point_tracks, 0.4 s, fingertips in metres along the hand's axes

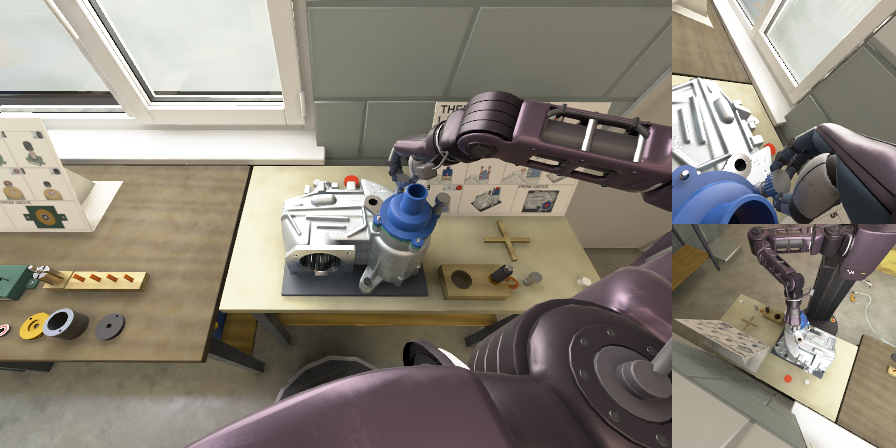R 130 -88 521, 0 55 83, -50 -72 48, 14, tips 4 26 103, 22 51 105, 4 53 104, -8 33 49, -18 33 45. Base. Head -20 57. Camera 1348, 0 -55 -84
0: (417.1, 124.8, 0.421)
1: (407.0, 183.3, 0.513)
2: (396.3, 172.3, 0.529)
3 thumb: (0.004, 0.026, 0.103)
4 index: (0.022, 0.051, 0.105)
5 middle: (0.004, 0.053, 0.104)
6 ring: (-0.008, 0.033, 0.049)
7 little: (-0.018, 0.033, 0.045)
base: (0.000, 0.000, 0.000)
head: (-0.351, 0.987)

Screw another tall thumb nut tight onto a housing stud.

0: (417.5, 123.8, 0.420)
1: (402.8, 180.6, 0.515)
2: (400.2, 173.0, 0.526)
3 thumb: (0.023, 0.047, 0.094)
4 index: (0.018, 0.040, 0.101)
5 middle: (0.004, 0.042, 0.099)
6 ring: (-0.008, 0.034, 0.048)
7 little: (-0.018, 0.034, 0.043)
